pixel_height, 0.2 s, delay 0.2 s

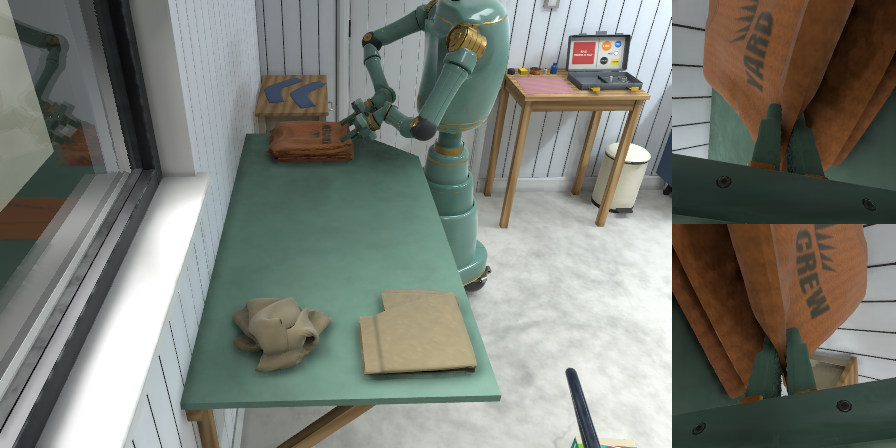R 38 969 2249, -81 58 -4, -58 -82 -2, 7. L 37 969 2081, -82 57 -3, 57 82 3, 7. Base. Camera 1039, 0 55 83, 100 0 0

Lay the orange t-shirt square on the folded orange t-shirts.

R346126060499500501493 L346142060499500501498 B500500500
